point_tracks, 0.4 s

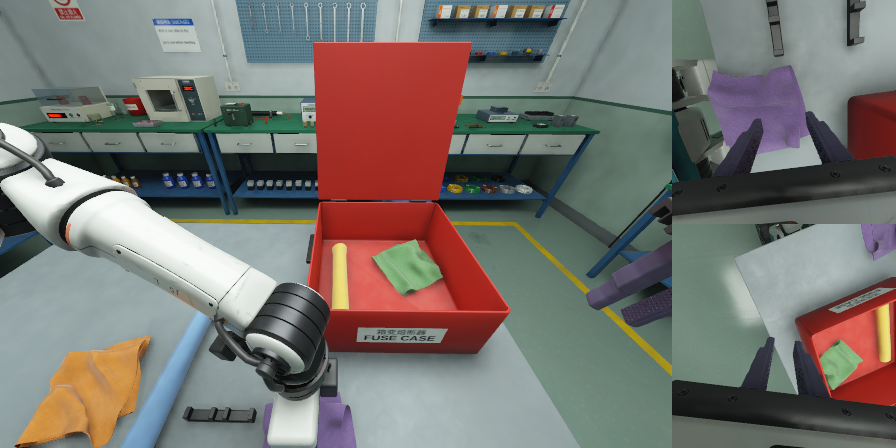R 376 110 299, -14 71 69, -85 -44 29, 30. L -44 303 360, -1 81 59, 1 -59 81, 67. Base. Head 0 36. Camera 1317, 0 -81 -59
0: (741.8, 248.7, 0.216)
1: (639.9, 315.9, 0.292)
2: (594.6, 295.3, 0.306)
10: (301.6, 382.4, 0.289)
11: (310.3, 380.0, 0.395)
12: (304.6, 449.7, 0.325)
base: (0.000, 0.000, 0.000)
head: (0.001, 0.630)

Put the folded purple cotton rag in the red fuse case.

0: (741.7, 248.7, 0.216)
1: (639.8, 315.9, 0.292)
2: (594.5, 295.3, 0.306)
10: (301.7, 380.3, 0.290)
11: (310.5, 377.5, 0.398)
12: (304.6, 449.1, 0.324)
head: (0.001, 0.632)
